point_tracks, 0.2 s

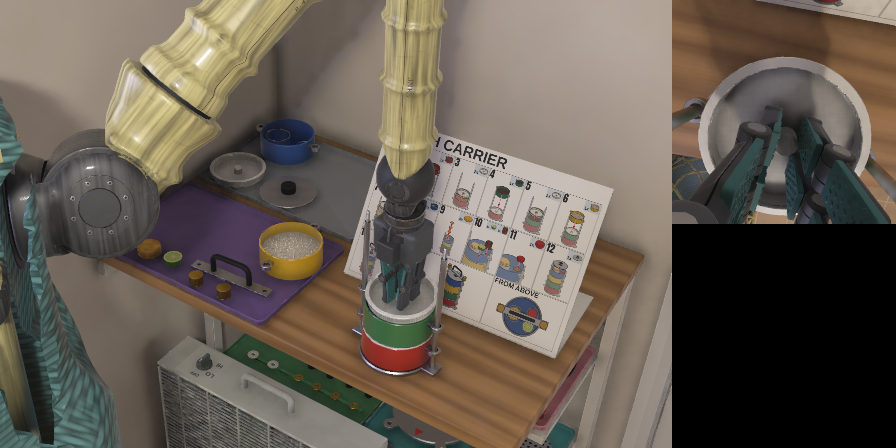R 106 108 1548, 2 77 63, 77 39 -50, 15. Base. Camera 1985, 2 -81 -59
0: (402.5, 232.7, 1.472)
1: (391.7, 284.8, 1.557)
2: (409.2, 294.1, 1.539)
base: (0.000, 0.000, 0.000)

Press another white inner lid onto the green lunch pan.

0: (401.4, 233.7, 1.471)
1: (394.4, 287.7, 1.552)
2: (404.3, 293.0, 1.542)
